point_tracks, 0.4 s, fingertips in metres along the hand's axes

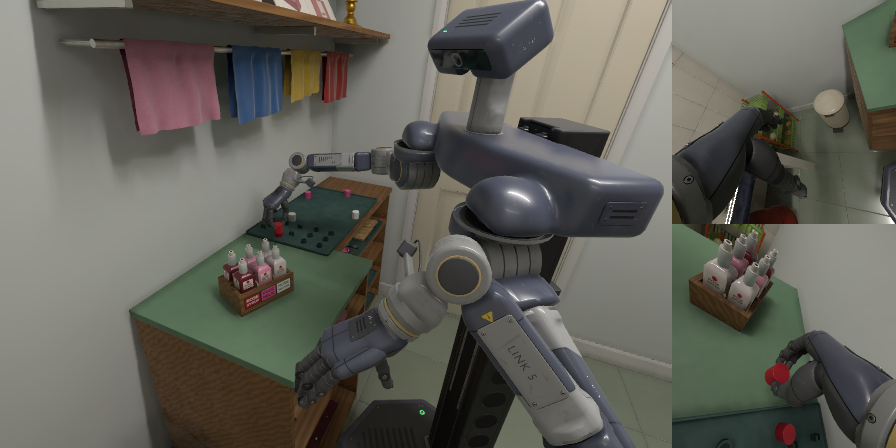R -214 1 1221, -4 89 45, -76 26 -59, 23, tips 16 26 124, 24 65 126, 7 63 125, -10 43 56, -22 42 51. L 15 225 477, -4 89 45, 100 1 6, 96, tips 15 12 123, 21 -106 124, 4 -106 125, -13 -107 122, -28 -104 102. Base. Camera 678, 4 -89 -45
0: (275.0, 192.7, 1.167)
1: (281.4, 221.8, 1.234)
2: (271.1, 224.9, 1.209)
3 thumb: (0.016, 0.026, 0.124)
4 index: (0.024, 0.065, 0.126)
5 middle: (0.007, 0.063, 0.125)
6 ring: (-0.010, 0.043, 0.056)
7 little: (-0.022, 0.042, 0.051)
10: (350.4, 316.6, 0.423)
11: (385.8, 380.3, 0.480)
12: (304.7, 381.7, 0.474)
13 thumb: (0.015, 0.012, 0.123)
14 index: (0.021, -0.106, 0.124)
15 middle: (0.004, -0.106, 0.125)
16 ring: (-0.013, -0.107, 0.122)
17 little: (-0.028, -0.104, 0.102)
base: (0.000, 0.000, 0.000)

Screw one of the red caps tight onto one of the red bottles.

0: (275.7, 192.5, 1.171)
1: (280.2, 222.1, 1.233)
2: (273.5, 224.2, 1.216)
3 thumb: (0.018, 0.051, 0.116)
4 index: (0.021, 0.050, 0.121)
5 middle: (0.006, 0.052, 0.120)
7 little: (-0.021, 0.041, 0.051)
10: (352.0, 313.3, 0.426)
11: (386.9, 377.3, 0.483)
12: (306.3, 378.5, 0.476)
base: (-0.001, -0.001, 0.000)
